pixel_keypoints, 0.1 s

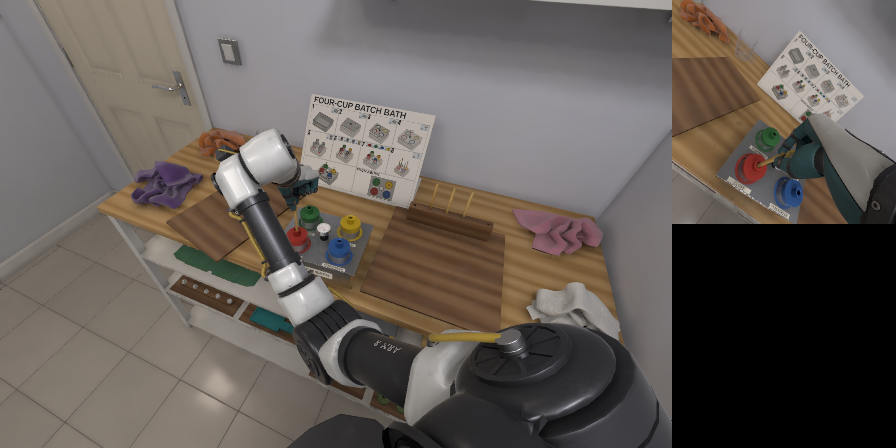R -97 -48 718, -2 70 71, 27 -68 68, 0, tips 15 40 125, 16 58 126, 7 44 68, -10 41 60, -21 40 54. Base. Head -37 45. Camera 695, 0 -71 -70

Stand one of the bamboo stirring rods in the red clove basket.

R455422535457487531460479531t501507498i501493498m500500501r500500500l500500500 B500500500
